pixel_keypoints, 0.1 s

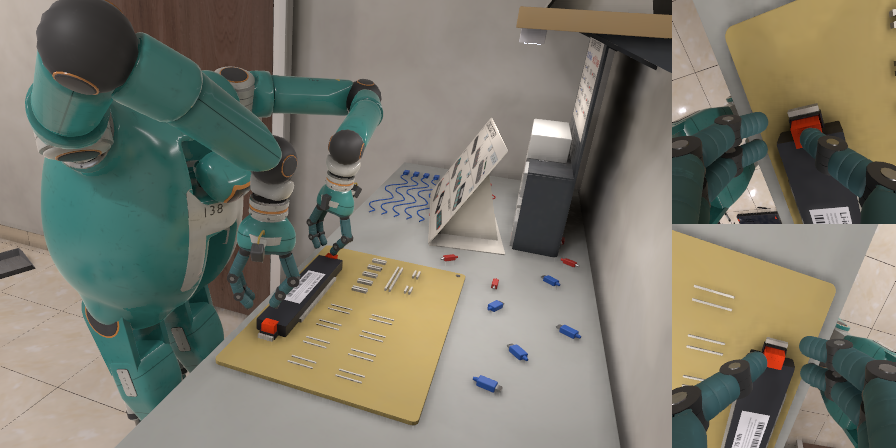R -122 121 858, -12 92 38, -99 -12 -3, 24, tips 0 -21 146, 12 20 146, -12 20 147. L -19 47 1177, -17 87 47, 74 43 -52, 24, tips 0 21 145, 12 -20 146, -12 -20 146. Base. Camera 550, 6 -92 -38

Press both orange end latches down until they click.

R429501471442606472411602473t500499500i500500500m500500500 L499466504498543503482528506t500501500i500500500m500500500
